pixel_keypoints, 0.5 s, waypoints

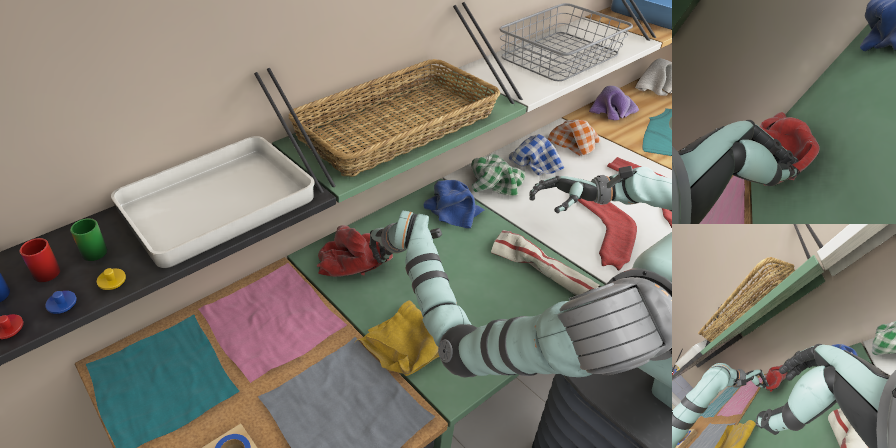R 464 -50 1296, -80 52 -30, -58 -51 64, 54, tips 13 6 104, 18 73 105, 4 73 105. L 108 79 1398, -1 71 70, 58 57 -58, 0, tips 12 -35 104, 19 -40 105, 4 -37 103. Base. Camera 1028, -4 -76 -65

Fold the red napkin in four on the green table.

R744425500722478499693452502t500500500i500500500m500500500 L552492498551550498546542498t502481492i496512495m500503498 B500500500
